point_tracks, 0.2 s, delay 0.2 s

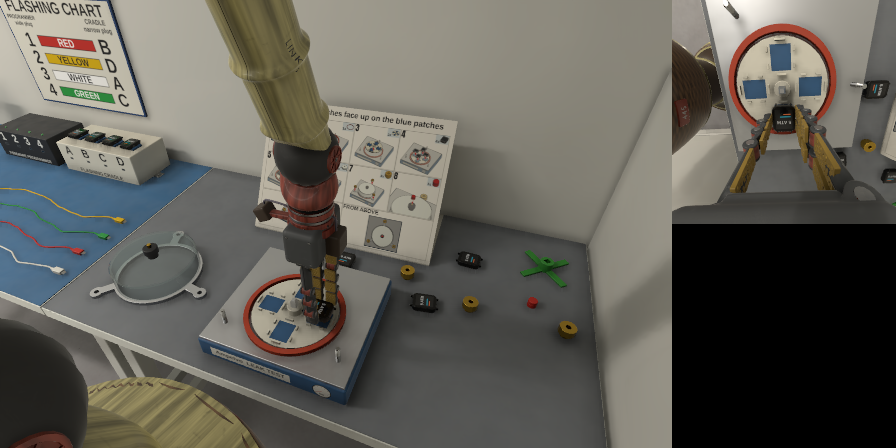R -29 130 682, 2 79 61, 38 -57 72, 36. Base. Camera 1393, -3 -79 -61
0: (313.3, 246.9, 0.609)
1: (310.2, 313.8, 0.662)
2: (324.2, 289.7, 0.703)
base: (0.000, 0.000, 0.000)

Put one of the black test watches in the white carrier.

0: (313.9, 248.7, 0.611)
1: (315.4, 307.2, 0.677)
2: (320.4, 298.5, 0.692)
